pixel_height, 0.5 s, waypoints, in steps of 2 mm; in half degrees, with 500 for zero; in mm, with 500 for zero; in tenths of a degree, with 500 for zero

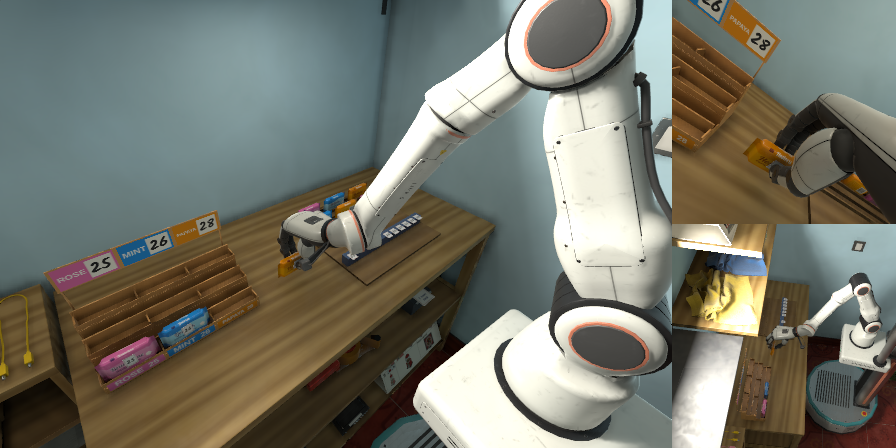R -90 575 630, -19 96 23, -64 -30 71, 18, tips 21 46 176, 33 86 178, 9 86 178, -14 60 80, -31 59 72. Base. Camera 1493, 2 59 81, 100 -4 0

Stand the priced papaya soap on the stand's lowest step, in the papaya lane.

R246280462501499503485t501512497i499495499m500496499r500500500l501500500 B500500500
